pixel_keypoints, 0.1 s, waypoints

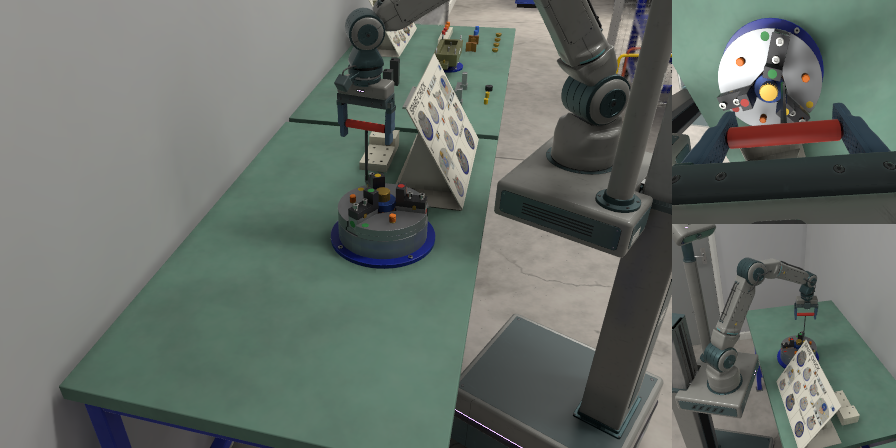R 65 -193 1316, 4 83 55, -89 -22 40, 95. Base. Camera 1679, -4 -84 -55

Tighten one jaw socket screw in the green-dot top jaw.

R528287497552369507504364487 B500500500
